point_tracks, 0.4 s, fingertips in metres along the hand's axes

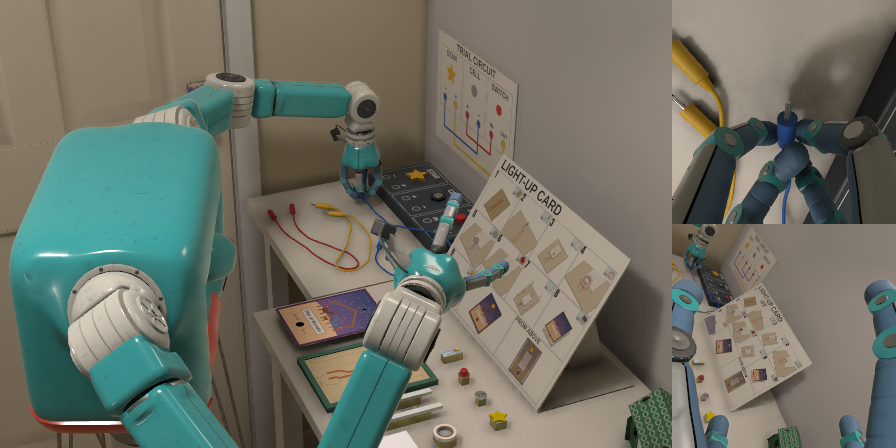R 137 36 1400, 30 -38 88, 94 24 -22, 126, tips 0 -73 123, 72 0 123, 0 72 123, -72 0 123. L 54 -65 2379, 3 85 52, 15 -52 84, 0, tips 0 18 122, 13 0 124, 0 10 106, -9 0 122. Base. Camera 1159, -2 -87 -50
0: (421.7, 293.4, 1.295)
1: (388.4, 237.7, 1.416)
2: (501.3, 266.8, 1.384)
3 thumb: (0.000, -0.073, 0.123)
4 index: (0.072, 0.000, 0.123)
5 middle: (0.000, 0.072, 0.123)
6 ring: (-0.072, 0.000, 0.123)
10: (359.9, 142.2, 2.316)
11: (361.3, 190.1, 2.387)
12: (360.0, 194.8, 2.370)
13 thumb: (0.000, 0.018, 0.122)
14 index: (0.013, 0.000, 0.124)
15 middle: (0.000, 0.010, 0.106)
16 ring: (-0.009, 0.000, 0.122)
base: (0.000, 0.000, 0.000)

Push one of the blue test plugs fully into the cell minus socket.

10: (356.6, 142.6, 2.329)
11: (358.4, 189.5, 2.402)
12: (357.0, 194.3, 2.385)
13 thumb: (0.000, 0.015, 0.121)
14 index: (0.011, 0.000, 0.124)
16 ring: (-0.007, 0.000, 0.121)
